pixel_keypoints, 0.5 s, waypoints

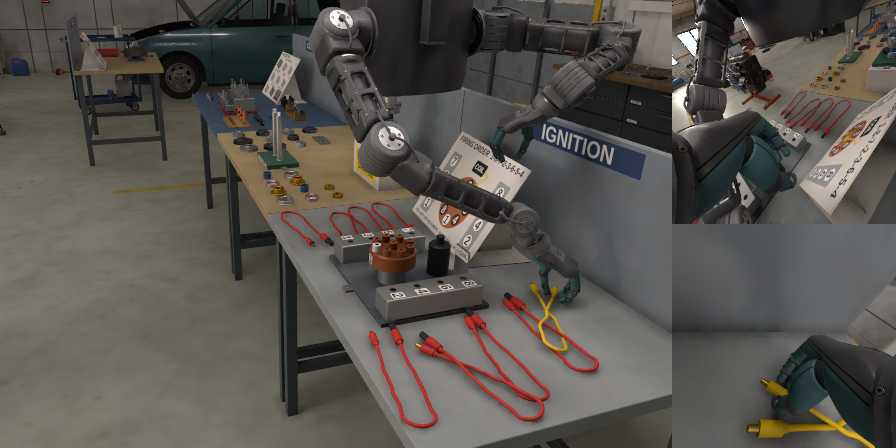R 536 164 1390, 6 84 53, 92 16 -35, 19, tips 15 27 125, 21 62 125, 4 61 124, -12 63 121. L 432 -174 1420, 2 82 57, 99 8 -15, 25, tips 15 -27 124, 21 -67 125, 4 -67 125, -12 -67 122. Base. Camera 1500, 2 -92 -39

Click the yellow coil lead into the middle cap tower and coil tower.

R726545503713602501722605506t500505499i500496500m500494501r500492500 L679327501679395501663394501t500500500i500499500m500501500r500500500 B500500500
